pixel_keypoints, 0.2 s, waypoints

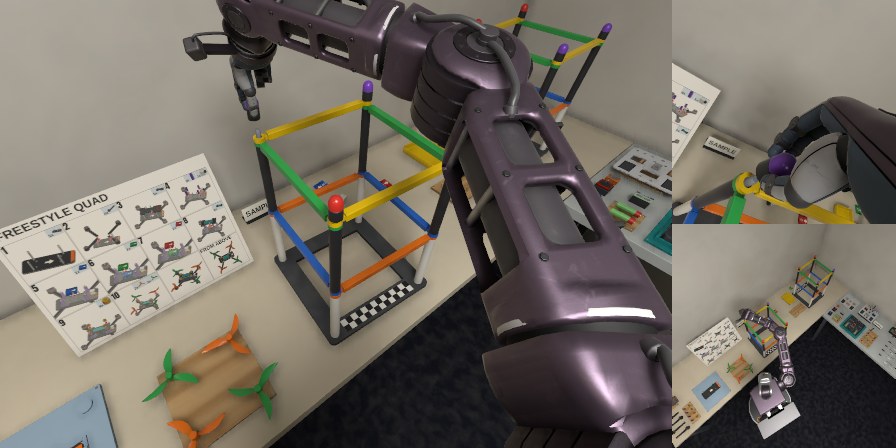R -144 -201 565, 0 68 74, -38 -68 63, 15, tips 13 24 104, 20 50 105, 5 52 105, -9 36 47, -18 35 43. Base. Head -23 47. Camera 1481, 0 -68 -73

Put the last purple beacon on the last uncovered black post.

R398220509417336520415328503t501511497i499495498m500494497r500500500l500500500 E500501
